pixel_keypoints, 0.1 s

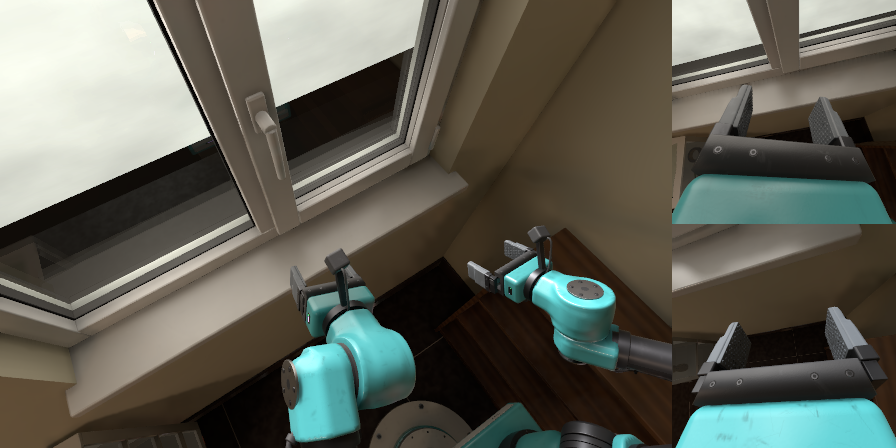R 334 77 746, -42 -33 84, 87 -41 27, 94. L -28 84 576, -39 -49 78, 92 -12 38, 71. Camera 1957, -1 -47 -88

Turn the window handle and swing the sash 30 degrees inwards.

R706593500634570500674535500 L515611485500521463459538478
